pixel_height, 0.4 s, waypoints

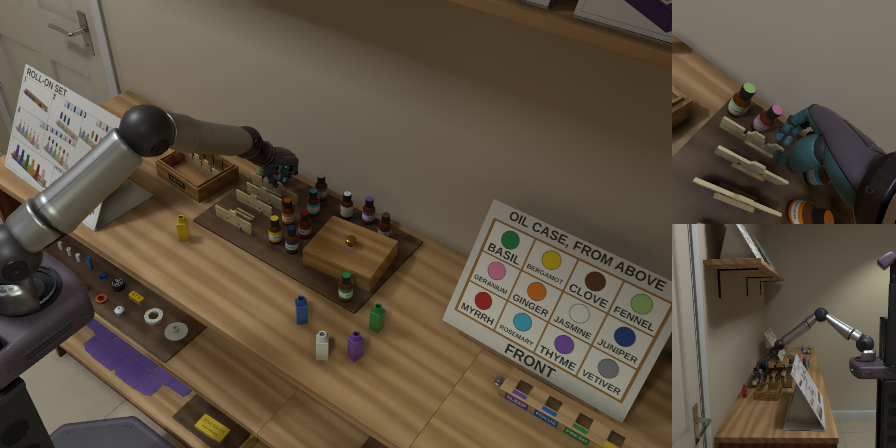R -133 1143 1436, 4 100 5, 60 -6 80, 14, tips 15 33 125, 24 61 126, 6 61 125, -10 40 66, -21 39 59. Base. Camera 1207, 1 67 74, 100 -2 0

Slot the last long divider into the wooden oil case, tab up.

R278185047500501501500t500499500i500501500m500501500r500500500l500500499 B500500500
